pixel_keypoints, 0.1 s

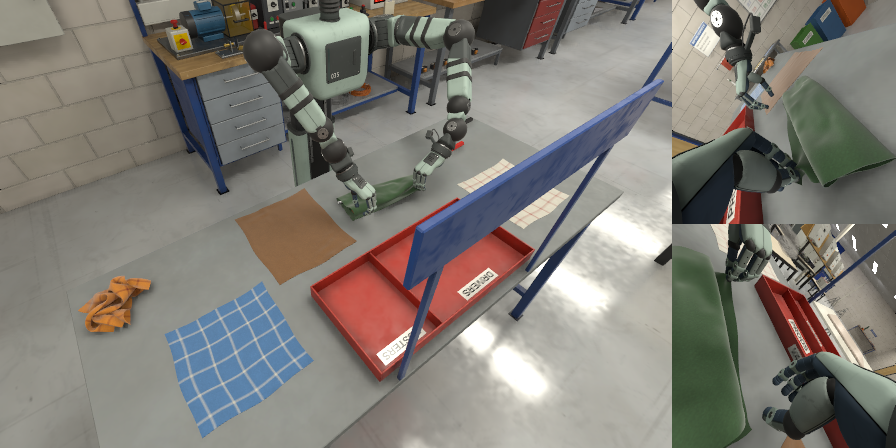R 84 -52 1038, 0 69 72, 85 38 -37, 26, tips 10 19 103, 21 58 107, 1 58 106, -11 56 102. L 272 -128 1122, -5 73 68, 77 -40 49, 0, tips 13 -35 105, 16 -46 106, 2 -39 106, -10 -39 103. Base. Camera 770, -1 -69 -72

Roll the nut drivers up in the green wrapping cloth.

R532424500521467499538474501t501501501i499501500m500502500r500503500 L590394503584440503578444498t503471485i501517492m503508495
